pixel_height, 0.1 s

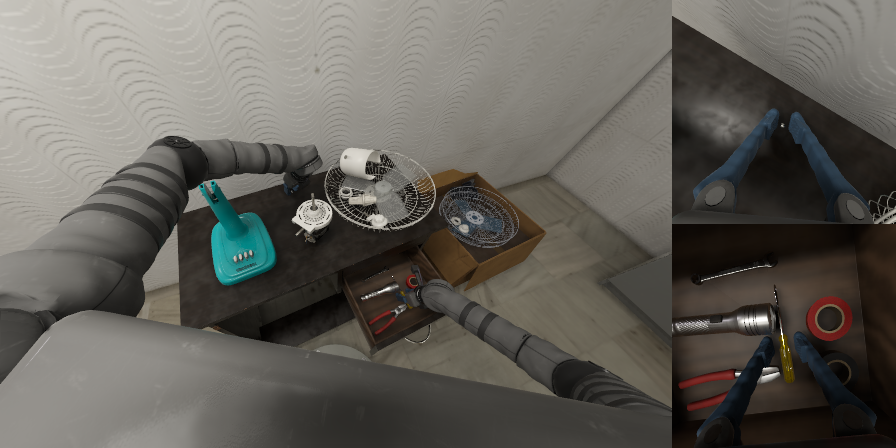R 282 924 301, -14 94 32, 92 0 40, 32. L -180 648 636, -37 86 36, 70 0 72, 18. Camera 942, 0 81 58, 100 0 0

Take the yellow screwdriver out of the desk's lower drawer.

R403294018 L290188294500500500492
